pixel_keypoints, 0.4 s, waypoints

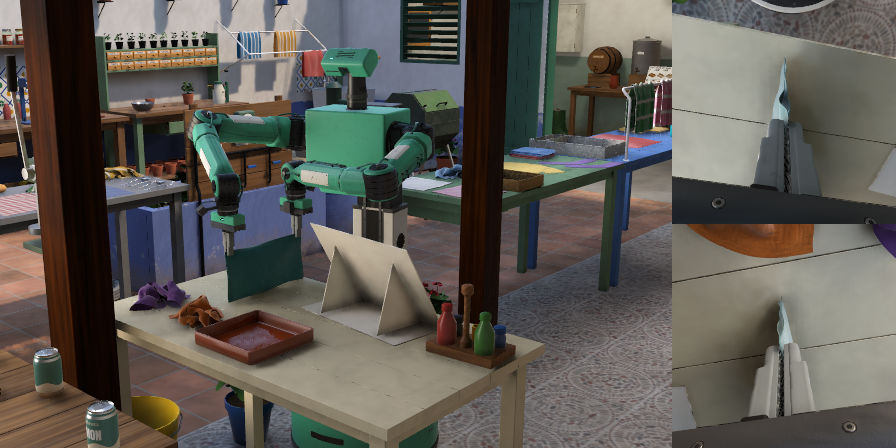R -332 84 2685, 0 97 25, -74 -16 65, 2. L -131 31 2898, 2 97 24, 74 15 -66, 2. Base. Camera 887, -1 -97 -24

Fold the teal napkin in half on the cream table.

R390485503392541504390540502 L456462503460515503456513503 B500500500
